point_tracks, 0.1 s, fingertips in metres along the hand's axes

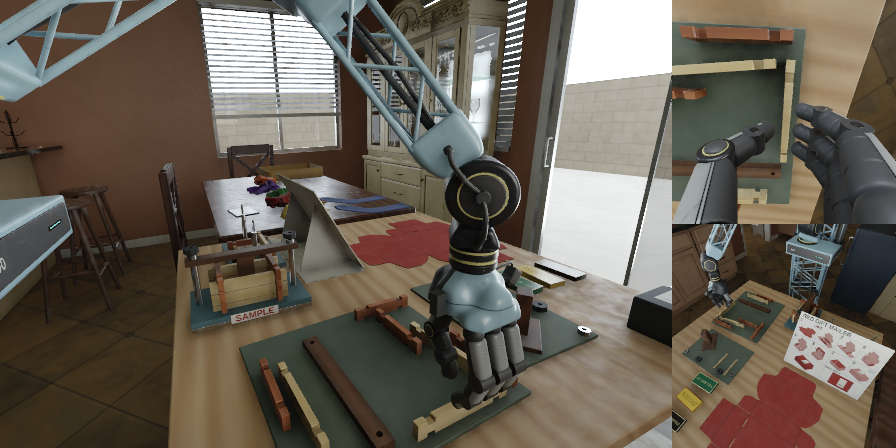R 187 223 496, 4 96 28, 45 24 -86, 23, tips 0 -24 176, 30 22 179, 0 22 178, -30 22 178. Base. Camera 439, -4 -96 -29
0: (467.9, 301.6, 0.462)
1: (450.8, 365.4, 0.514)
2: (473.5, 383.7, 0.477)
3 thumb: (0.000, -0.024, 0.176)
4 index: (0.030, 0.022, 0.179)
5 middle: (0.000, 0.022, 0.178)
6 ring: (-0.030, 0.022, 0.178)
base: (0.000, 0.000, 0.000)

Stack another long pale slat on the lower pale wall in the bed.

0: (469.6, 313.1, 0.464)
1: (452.5, 375.3, 0.517)
2: (475.1, 394.5, 0.480)
